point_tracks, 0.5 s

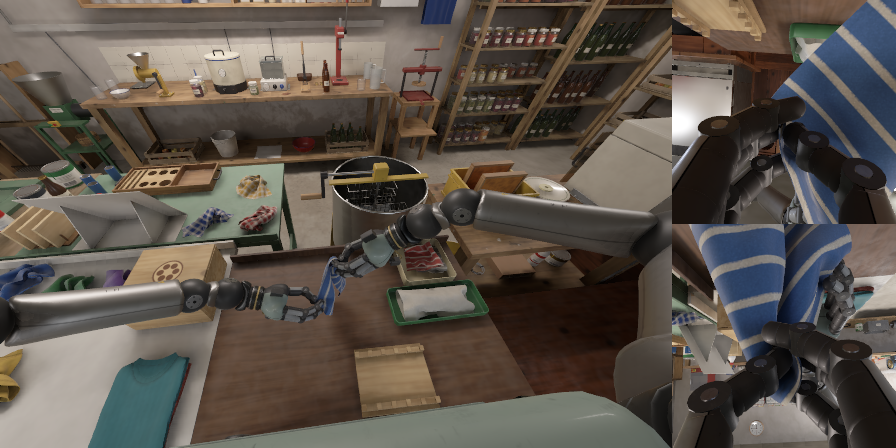R 12 108 584, -78 49 39, 11 72 -68, 0, tips 0 -3 144, 23 -5 143, 0 14 149, -23 -4 143. L -53 228 619, 95 23 24, 0 -72 70, 0, tips 0 8 146, 23 5 144, 0 -10 149, -23 4 144. Base. Camera 778, 0 -69 -73
0: (379.4, 243.6, 0.537)
1: (339.3, 261.1, 0.591)
2: (340.3, 267.6, 0.577)
3: (0.000, -0.003, 0.144)
4: (0.023, -0.005, 0.143)
5: (0.000, 0.014, 0.149)
6: (-0.023, -0.004, 0.143)
10: (271.9, 299.2, 0.591)
11: (316.0, 302.0, 0.626)
12: (315.6, 309.1, 0.612)
13: (0.000, 0.008, 0.146)
14: (0.023, 0.005, 0.144)
15: (0.000, -0.010, 0.149)
16: (-0.023, 0.004, 0.144)
base: (0.000, 0.000, 0.000)

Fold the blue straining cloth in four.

3: (0.000, 0.013, 0.135)
5: (0.000, -0.004, 0.142)
6: (-0.023, -0.005, 0.142)
13: (0.000, -0.007, 0.138)
14: (0.023, 0.006, 0.143)
15: (0.000, 0.005, 0.143)
16: (-0.023, 0.005, 0.143)
